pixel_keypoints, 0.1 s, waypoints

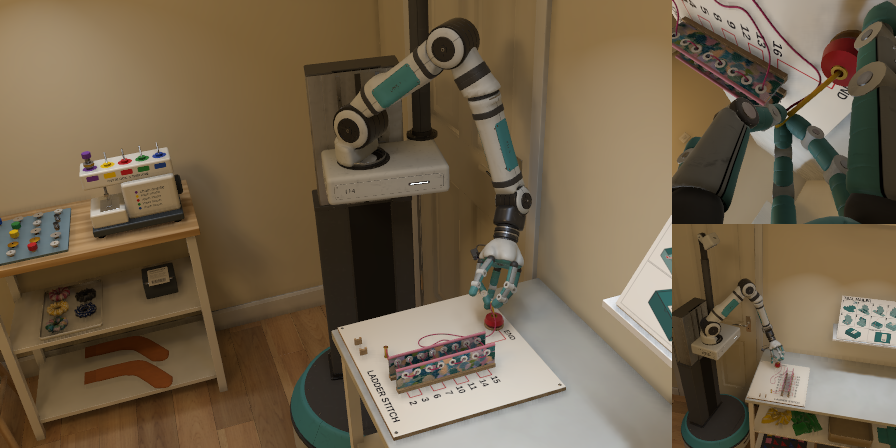R 371 183 1687, -24 95 -20, 90 14 -42, 4, tips 0 -10 146, 95 -31 143, 6 8 146, -7 8 146, -90 -29 145. Base. Camera 1095, -9 -87 -48

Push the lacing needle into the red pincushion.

R664541500651612499658615501t500505497i504499497m496496497r504496497l500500500 B500500500
